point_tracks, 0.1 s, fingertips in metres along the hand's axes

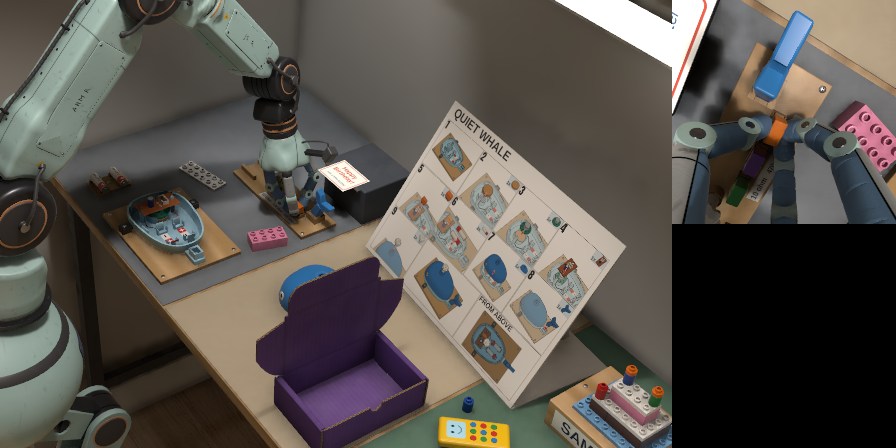R -75 -31 1929, 13 85 51, -82 38 -43, 3, tips 0 -18 144, 4 2 146, -5 3 146. Base. Camera 1204, 6 -78 -62
0: (282.4, 145.9, 1.867)
1: (298.1, 203.1, 1.934)
2: (287.1, 208.1, 1.924)
3 thumb: (0.000, -0.018, 0.144)
4 index: (0.004, 0.002, 0.146)
5 middle: (-0.005, 0.003, 0.146)
base: (0.000, 0.000, 0.000)

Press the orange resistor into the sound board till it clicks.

0: (282.9, 141.1, 1.861)
1: (309.4, 193.8, 1.938)
2: (276.8, 208.6, 1.908)
3 thumb: (0.000, 0.015, 0.120)
4 index: (-0.036, -0.021, 0.095)
5 middle: (0.036, -0.021, 0.094)
